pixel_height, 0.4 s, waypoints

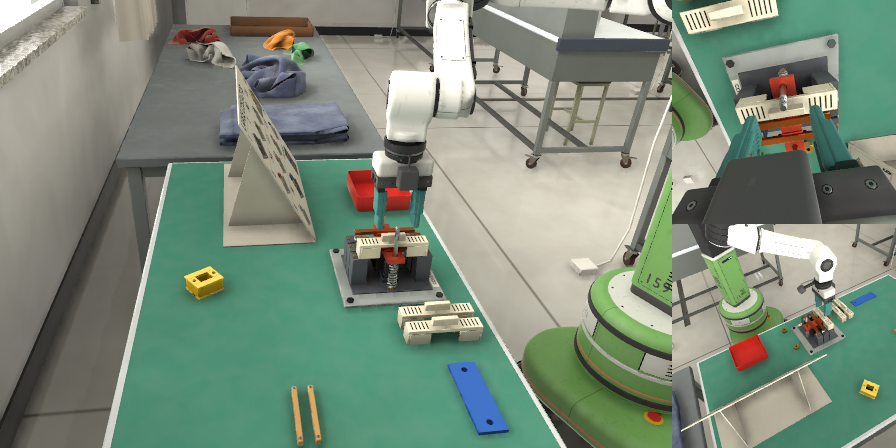R 129 495 903, 0 100 0, -99 0 -15, 54. Base. Camera 639, 2 49 87, 100 -4 0

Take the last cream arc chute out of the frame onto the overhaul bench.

R392231114500500500500 B500500500
